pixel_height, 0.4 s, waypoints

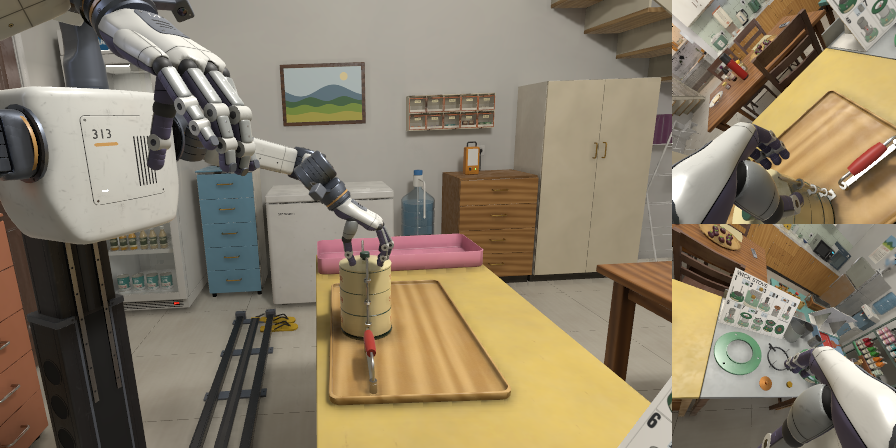R -136 27 418, 0 100 0, 90 0 -44, 96, tips 15 -12 123, 21 106 124, 4 106 125, -13 107 122, -28 104 102. L 57 290 886, 1 100 2, -99 1 12, 45, tips 15 -17 124, 21 -77 125, 4 -76 125, -12 -77 122, -28 -79 109. Base. Camera 503, -1 23 97, 100 4 0

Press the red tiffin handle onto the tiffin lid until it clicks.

R197157477 L369301153501499499501t500500500i500500500m500499500r500500500l500500500 B500500500
